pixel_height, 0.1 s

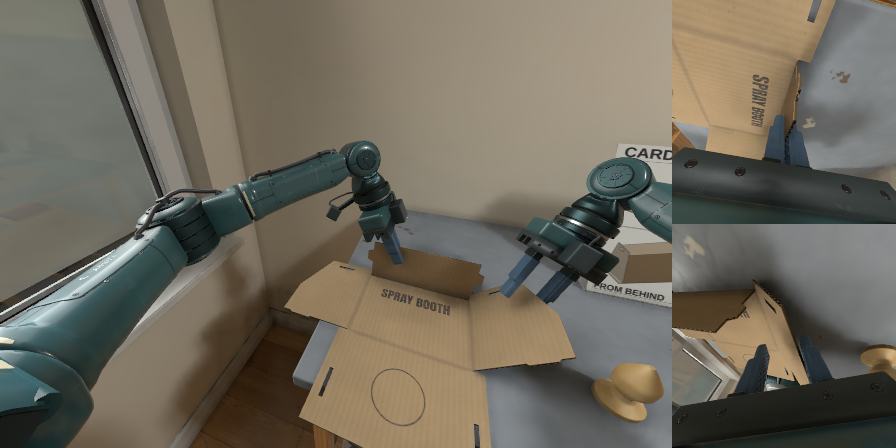R 304 323 305, -47 86 -20, 86 40 -32, 40. L 123 330 420, 40 90 -16, 36 0 93, 2. Base. Camera 400, 0 52 86, 100 0 0

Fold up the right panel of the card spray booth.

R509287089488497492491 L397257065501499500498 B500500500
